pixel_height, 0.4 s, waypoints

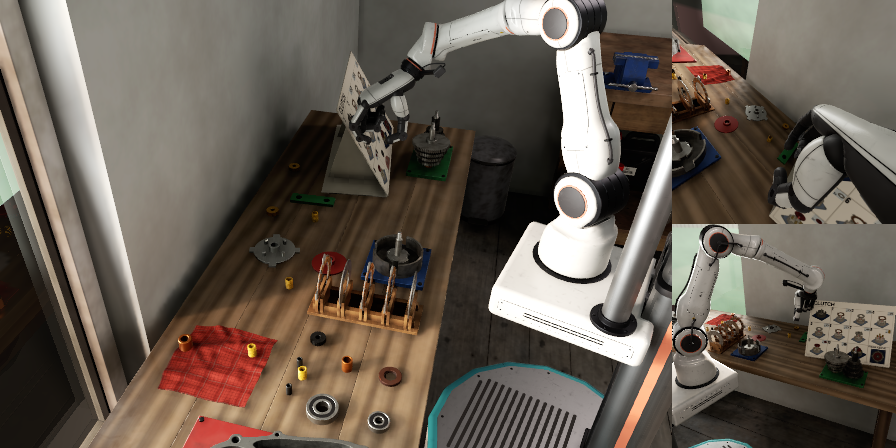R 118 805 1443, -1 97 -22, -99 -4 -12, 21, tips 24 37 155, 24 97 157, 9 62 105, -14 57 94, -30 56 84. Base. Camera 1008, 1 59 81, 100 -1 0

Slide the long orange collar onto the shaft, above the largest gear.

R338180166505505501500t500500500i500500500m500500500r500500500l500500500 B500500500
